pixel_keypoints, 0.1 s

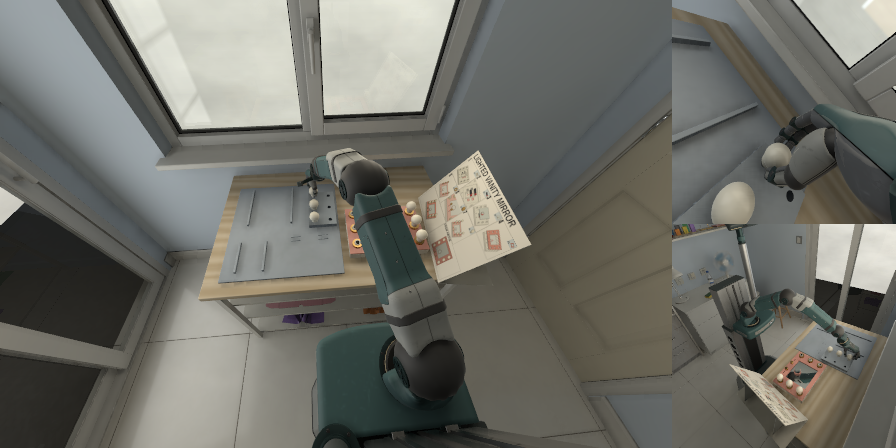R -101 -151 1009, 0 62 79, -34 -74 58, 33, tips 15 21 124, 24 69 125, 6 69 125. Base. Head -5 52. Camera 1528, 0 -62 -79

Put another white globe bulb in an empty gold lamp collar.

R474411488477449493475440485t501515497i499492498m500494498 B500500500
